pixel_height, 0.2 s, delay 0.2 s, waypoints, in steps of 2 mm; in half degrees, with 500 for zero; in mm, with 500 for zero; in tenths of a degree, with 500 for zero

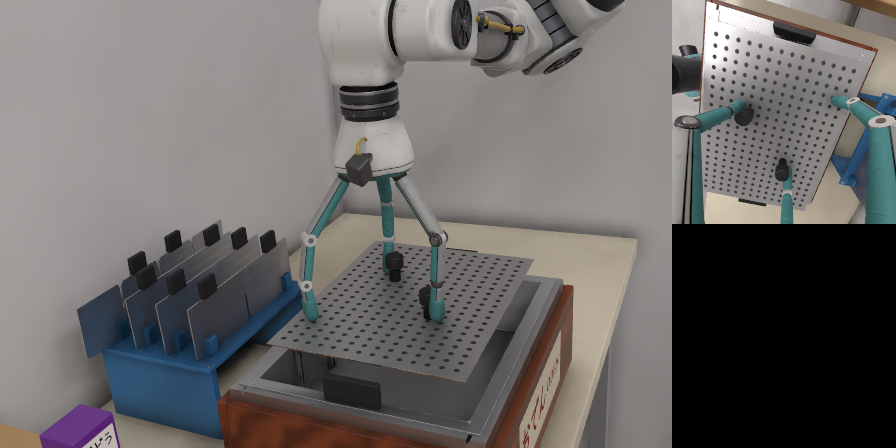R 19 380 759, 0 100 0, -74 0 67, 140, tips 0 -69 201, 72 42 200, -63 44 200. Base. Camera 1325, -3 36 93, 100 9 0

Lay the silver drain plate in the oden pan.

R385316458500500500485t500517501i500500500m515480502 B500500500
